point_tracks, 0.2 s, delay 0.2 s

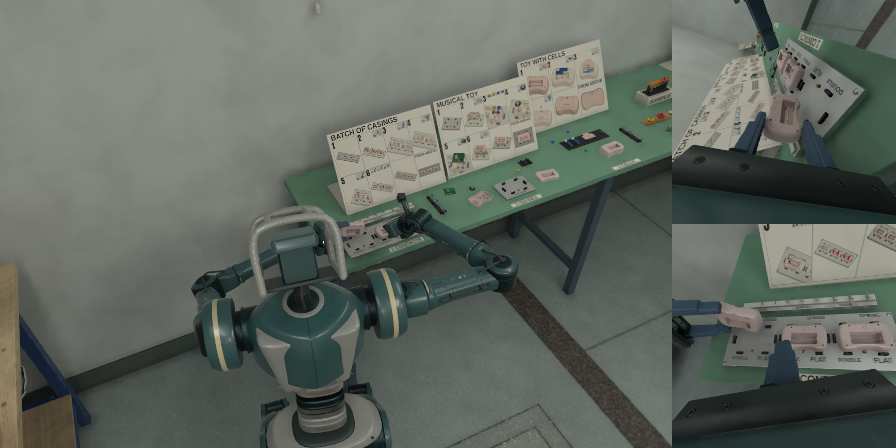R 174 9 1926, -39 9 92, 81 -44 39, 0. L 28 26 1955, 79 -21 58, -12 86 49, 49. Base. Camera 2242, -6 -73 -68
0: (404.7, 222.6, 1.817)
1: (384.4, 227.0, 1.923)
2: (389.0, 224.4, 1.930)
10: (314.8, 238.6, 1.886)
11: (341.9, 239.2, 1.972)
12: (344.6, 221.8, 1.938)
base: (0.000, 0.000, 0.000)

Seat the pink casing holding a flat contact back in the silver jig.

0: (404.7, 222.6, 1.817)
1: (384.3, 227.0, 1.923)
2: (389.0, 224.4, 1.931)
10: (315.0, 239.3, 1.885)
11: (341.1, 237.2, 1.974)
12: (346.2, 224.1, 1.932)
